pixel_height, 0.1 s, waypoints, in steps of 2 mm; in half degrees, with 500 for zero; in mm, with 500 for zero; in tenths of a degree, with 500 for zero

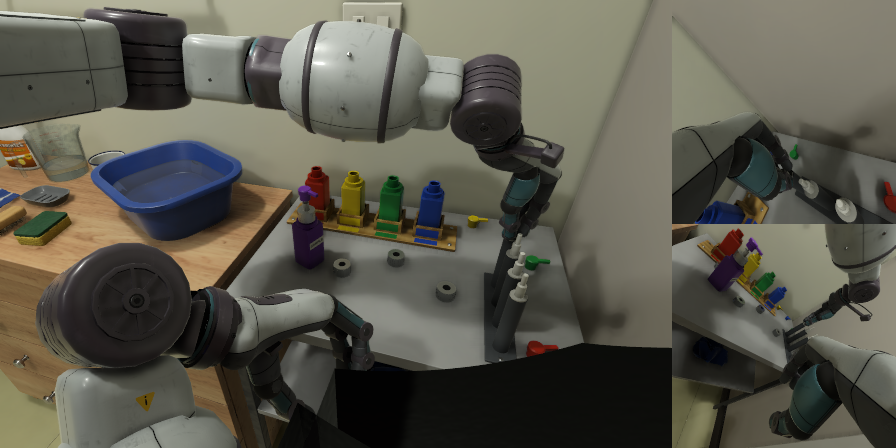R -19 395 248, 35 92 -17, 68 -12 72, 50, tips 22 23 154, 30 93 155, 6 93 154. L 293 364 516, 0 100 -1, -84 0 -55, 3, tips 21 -45 154, 30 -69 155, 6 -68 155. Base. Camera 1306, -1 57 82, 100 2 0

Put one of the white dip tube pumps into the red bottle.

R325386456500500500501t500500500i500499500m500500500 L515222474500500500497t501495498i500507498m500502498 B500500500
